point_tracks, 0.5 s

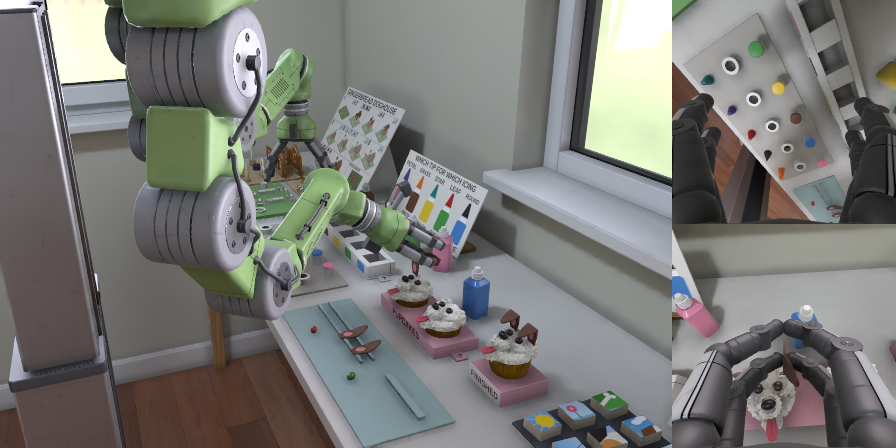R 183 50 1226, 80 39 45, 31 35 -88, 0, tips 19 -7 146, 18 7 146, -18 8 146, -18 -8 147. L -89 -118 1563, 2 93 37, 99 4 -15, 126, tips 18 74 147, 18 -74 147, -18 -74 147, -18 74 147. Base. Camera 639, -2 -93 -37
0: (382.7, 224.6, 1.173)
1: (429.2, 247.5, 1.235)
2: (434.0, 251.6, 1.217)
3: (0.019, -0.007, 0.146)
4: (0.018, 0.007, 0.146)
5: (-0.018, 0.008, 0.146)
6: (-0.018, -0.008, 0.147)
10: (295.8, 125.4, 1.518)
11: (328.0, 175.1, 1.552)
12: (268.8, 173.6, 1.574)
13: (0.018, 0.074, 0.147)
14: (0.018, -0.074, 0.147)
15: (-0.018, -0.074, 0.147)
16: (-0.018, 0.074, 0.147)
base: (0.000, 0.000, 0.000)

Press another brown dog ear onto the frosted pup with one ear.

0: (404.2, 196.9, 1.200)
1: (435.5, 248.3, 1.234)
2: (434.4, 252.6, 1.216)
3: (0.019, -0.004, 0.145)
4: (0.018, 0.003, 0.145)
5: (-0.018, 0.004, 0.145)
6: (-0.018, -0.003, 0.145)
10: (295.9, 125.6, 1.519)
11: (328.0, 175.2, 1.553)
12: (268.9, 173.7, 1.575)
